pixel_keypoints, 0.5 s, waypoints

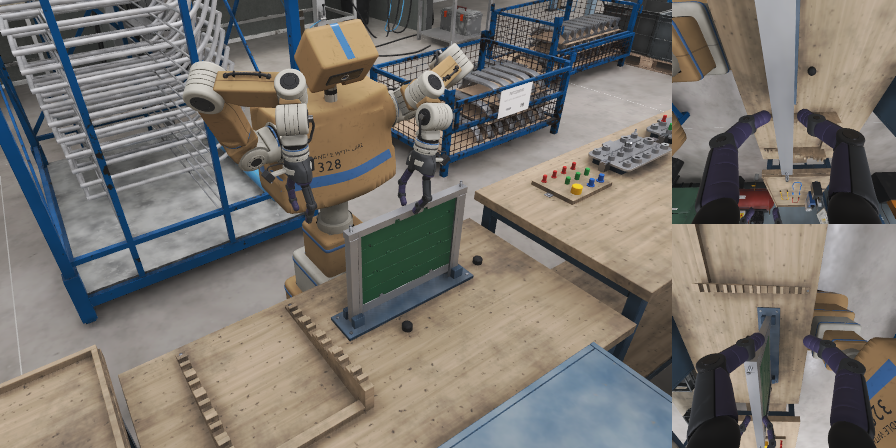R -82 -30 1192, 5 82 57, -53 -47 71, 45, tips 0 -31 146, 0 31 146. L 194 -51 1293, -18 88 45, 52 47 -71, 31, tips 0 24 146, 0 -24 147. Base. Camera 1779, -5 -82 -57

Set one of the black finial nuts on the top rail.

R461413500473490498458470502t500500500i500500500 L596366509599436512583421520t500508500i500492500 B500500500
